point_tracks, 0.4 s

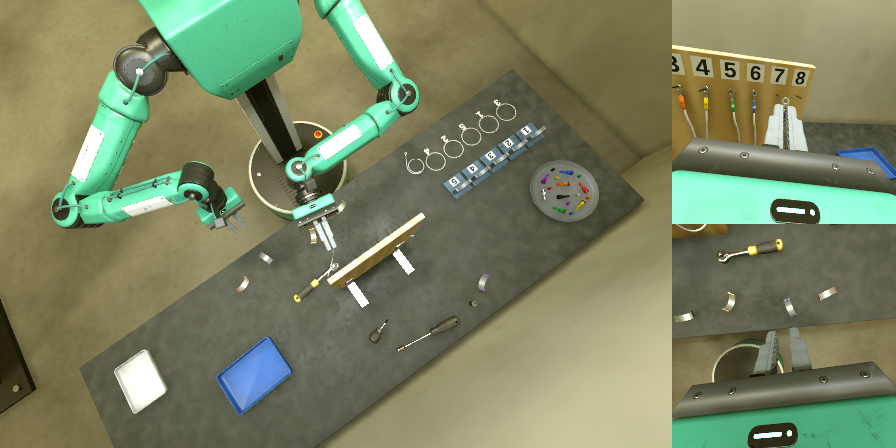R -281 7 934, 22 51 83, -78 61 -17, 16. L -13 54 828, 41 90 -15, -91 41 -2, 4. Base. Camera 1183, -8 -22 -97
0: (215.2, 201.9, 0.834)
1: (242.3, 221.7, 0.937)
2: (232.1, 229.3, 0.931)
10: (310.9, 202.4, 0.847)
11: (325.6, 246.2, 0.828)
12: (334.0, 242.3, 0.829)
base: (0.000, 0.000, 0.000)

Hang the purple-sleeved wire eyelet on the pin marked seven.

0: (215.3, 201.6, 0.834)
1: (242.4, 221.5, 0.936)
2: (232.2, 229.1, 0.930)
10: (314.7, 206.0, 0.849)
11: (330.1, 249.5, 0.830)
12: (337.2, 246.2, 0.831)
